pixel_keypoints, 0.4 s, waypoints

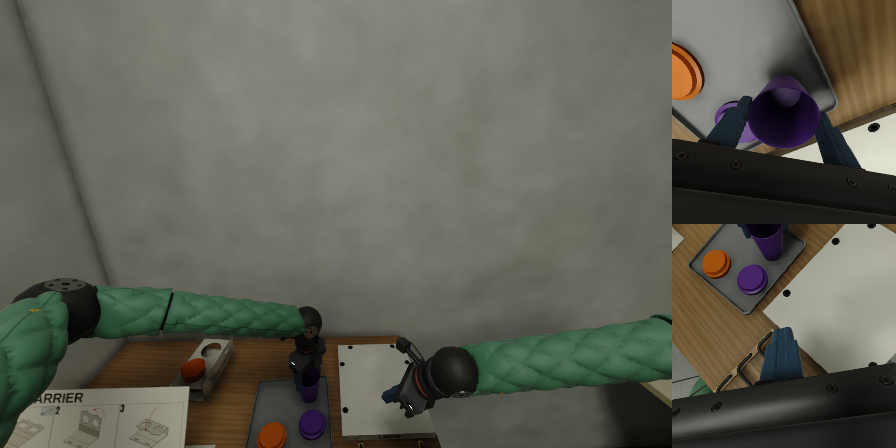R 128 423 625, -51 63 58, 56 -27 79, 0. L -84 474 784, 0 95 32, 63 -25 74, 69. Base. Camera 1559, 0 -95 -32

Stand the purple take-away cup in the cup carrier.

R585735500548762495553749505 L465649472476686470457711479 B500500500
